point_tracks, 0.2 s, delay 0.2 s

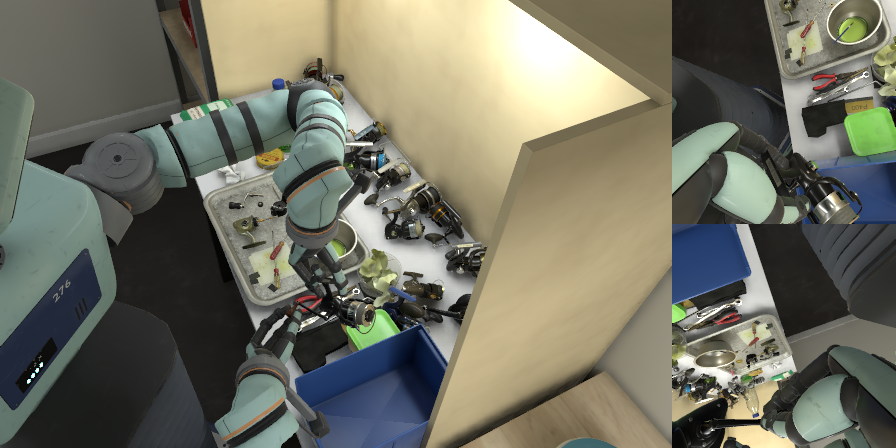R -63 132 776, 47 -65 59, -68 16 71, 0, tips 13 32 104, 17 39 105, 4 46 106. L -4 94 761, 49 79 36, 72 -13 -68, 17, tips 13 -25 104, 13 -71 106, 6 -38 53. Camera 921, 0 -66 -75
0: (243.2, 384.9, 0.705)
1: (295.2, 315.0, 0.769)
2: (286.5, 315.5, 0.783)
3: (0.013, 0.032, 0.104)
4: (0.017, 0.039, 0.105)
5: (0.004, 0.046, 0.106)
10: (287.6, 222.1, 0.718)
11: (341.9, 288.9, 0.749)
12: (323.2, 290.1, 0.774)
13: (0.013, -0.025, 0.104)
14: (0.013, -0.071, 0.106)
15: (0.006, -0.038, 0.053)

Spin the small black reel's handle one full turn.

0: (244.9, 383.1, 0.692)
1: (297.6, 312.2, 0.756)
2: (288.7, 312.8, 0.770)
3: (0.014, 0.043, 0.100)
4: (0.016, 0.033, 0.101)
5: (0.004, 0.041, 0.103)
10: (287.6, 221.9, 0.717)
11: (338.0, 289.0, 0.754)
12: (326.9, 289.8, 0.769)
13: (0.014, -0.033, 0.103)
14: (0.013, -0.066, 0.106)
